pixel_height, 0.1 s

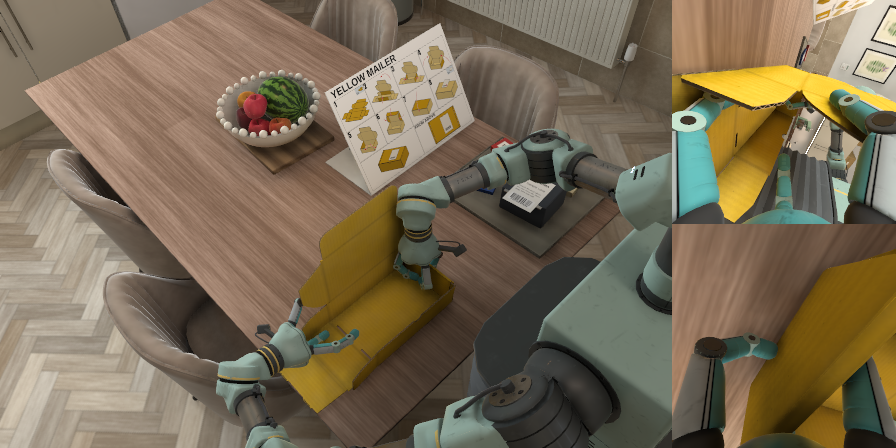R 96 1116 784, 5 99 -12, -75 -5 -66, 12, tips 0 -16 129, 10 9 126, -10 7 131. L -107 1053 646, 72 25 65, -34 -69 64, 113, tips 0 64 146, 57 -33 147, -56 -32 147. Base. Camera 1127, -7 75 66, 100 9 0

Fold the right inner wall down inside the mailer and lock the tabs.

R420279011500500500488t500513494i495492497m516489486 L331324063498500501519t500498500i527480487m500500500 B500500500
